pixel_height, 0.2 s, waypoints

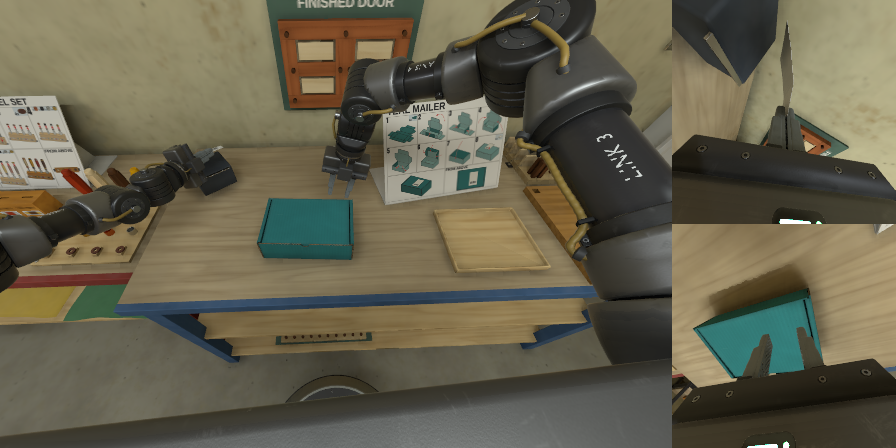R 9 477 492, -17 98 0, 98 17 -10, 36. L -388 459 637, 24 21 95, -21 -94 27, 0. Base. Camera 619, 0 78 62, 100 0 0

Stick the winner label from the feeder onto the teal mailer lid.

R338190142500500500500 L220159160499511500499 B500500500
